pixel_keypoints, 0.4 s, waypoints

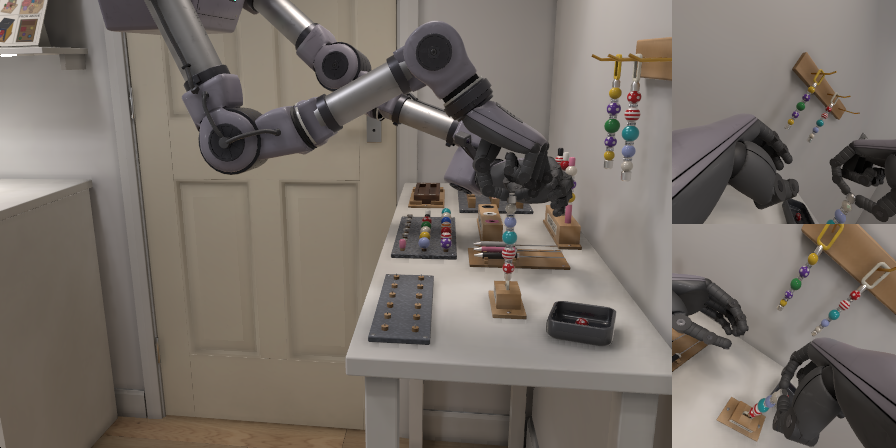R 235 -29 836, 3 97 26, 97 3 -22, 1, tips 15 34 108, 22 56 109, 5 45 64, -12 43 57, -28 40 51. L 301 -49 935, -16 43 -89, -92 25 29, 21, tips 15 -29 125, 22 -65 126, 5 -65 125, -12 -65 122, -32 -65 109. Base. Camera 338, -2 -97 -25

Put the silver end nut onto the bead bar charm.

R677331502667465505678468496t502505498i500496497m500500500r500500500l500500500 L691408500687454500712446501t500499500i500500500m500500500r500500500l500500500 B500500500
